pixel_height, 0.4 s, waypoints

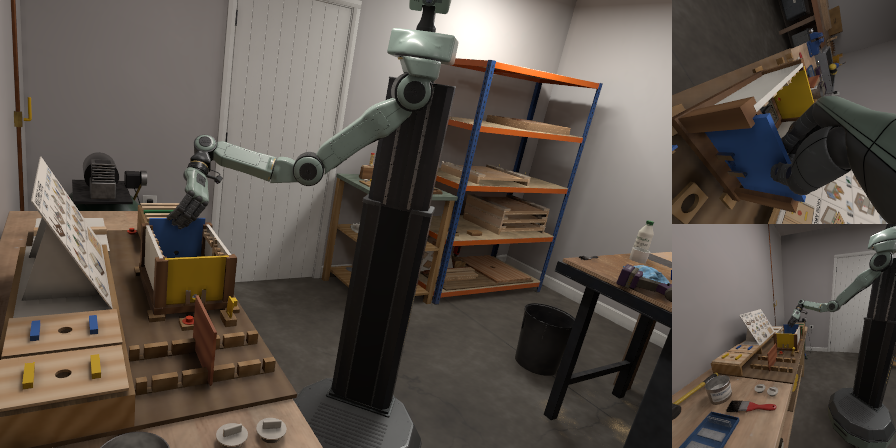R -409 497 1413, -46 84 -29, 56 2 -83, 4, tips 20 43 148, 27 67 150, 5 65 150, -16 60 144. Base. Camera 679, 4 29 96, 99 -15 0

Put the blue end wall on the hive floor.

R178227161501500500496t502516494i500489496m500496498r500500500 B500500500
